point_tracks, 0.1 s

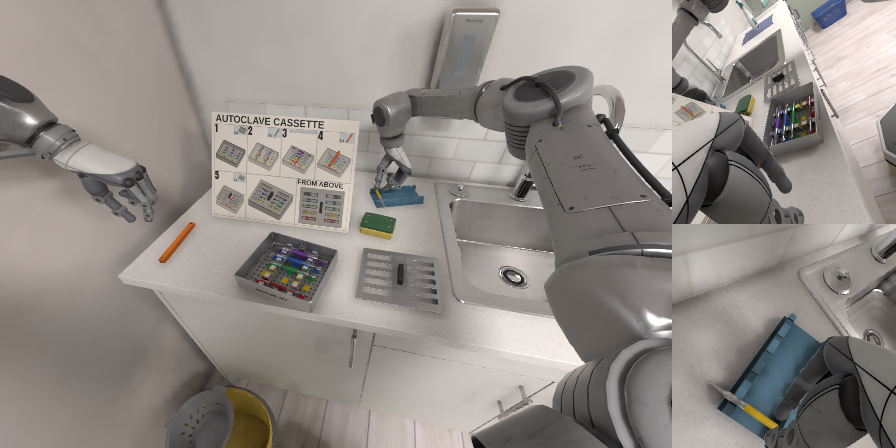R 146 -119 796, -42 73 54, 89 23 39, 2, tips 16 37 135, 17 65 136, 7 47 80, -11 44 71. L -396 -16 503, 0 75 66, -100 4 -5, 7, tips 16 -34 134, 17 -67 135, 7 -47 80, -11 -43 71. Base. Head -18 41. Camera 491, 0 -76 -66
0: (402.5, 152.2, 0.731)
1: (378.1, 184.5, 0.792)
2: (383.9, 186.5, 0.801)
3: (0.016, 0.037, 0.135)
4: (0.017, 0.065, 0.136)
5: (0.007, 0.047, 0.080)
6: (-0.011, 0.044, 0.071)
10: (100.1, 159.8, 0.424)
11: (129.9, 215.3, 0.502)
12: (143.9, 214.7, 0.503)
13: (0.016, -0.034, 0.134)
14: (0.017, -0.067, 0.135)
15: (0.007, -0.047, 0.080)
16: (-0.011, -0.043, 0.071)
base: (0.000, 0.000, 0.000)
head: (-0.309, 0.710)

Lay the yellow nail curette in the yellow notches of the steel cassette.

0: (401.7, 155.1, 0.737)
1: (377.4, 186.8, 0.798)
2: (383.5, 188.9, 0.807)
3: (0.016, 0.036, 0.135)
4: (0.017, 0.066, 0.136)
10: (100.1, 159.8, 0.424)
11: (129.9, 215.3, 0.502)
12: (143.8, 214.7, 0.503)
13: (0.016, -0.034, 0.135)
14: (0.016, -0.067, 0.135)
head: (-0.307, 0.709)
